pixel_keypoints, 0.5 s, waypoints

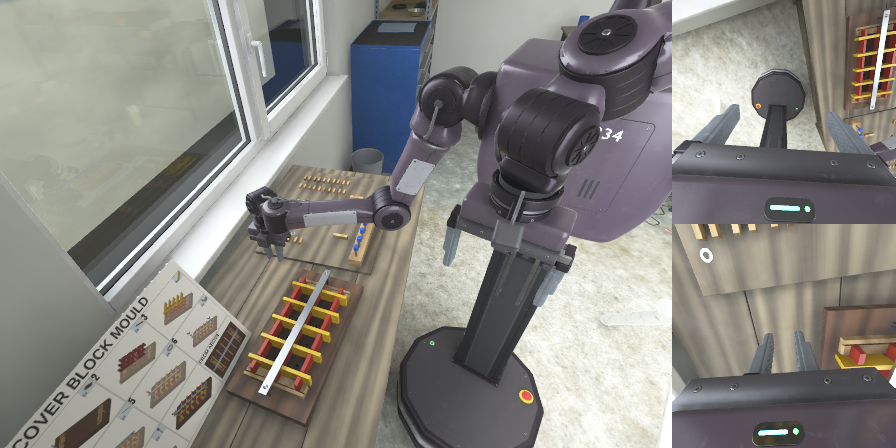R -186 96 1072, 6 75 66, 94 18 -29, 26. L 210 68 471, 6 75 66, -80 -37 48, 110. Base. Camera 854, -5 -75 -66

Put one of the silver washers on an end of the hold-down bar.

R423473602424513594436517595 L680469500 B500500500
